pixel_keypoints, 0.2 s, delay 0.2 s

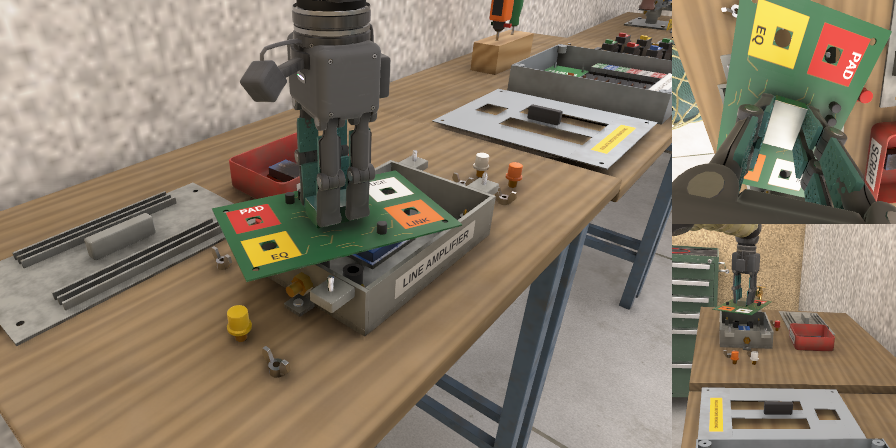R -2 -29 510, 1 85 52, -41 -48 78, 31. Camera 352, -1 -85 -52

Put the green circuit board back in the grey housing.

R547272619550442634536434576
